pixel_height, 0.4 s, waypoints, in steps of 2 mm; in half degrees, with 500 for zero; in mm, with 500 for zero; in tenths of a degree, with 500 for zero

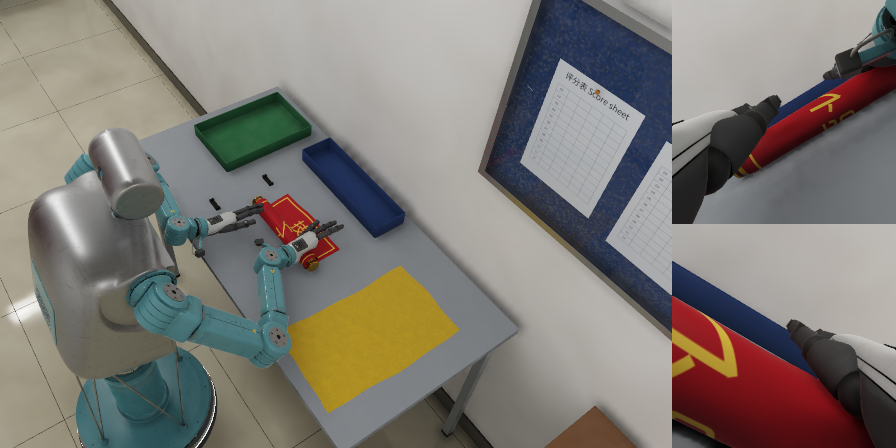R 12 1555 1202, 33 82 47, 75 -53 39, 30, tips 55 104 74, 27 144 97, 5 154 102. L -211 1546 1231, 55 82 15, -64 53 -56, 30, tips 56 -104 74, 26 -143 96, 4 -154 102. Base. Camera 2324, 4 77 64, 100 -5 0

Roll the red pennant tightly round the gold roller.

R307249383500500499499t499500500i500499500m500500500 L243234389500500500499t500500500i500500501m500501501 B523500500
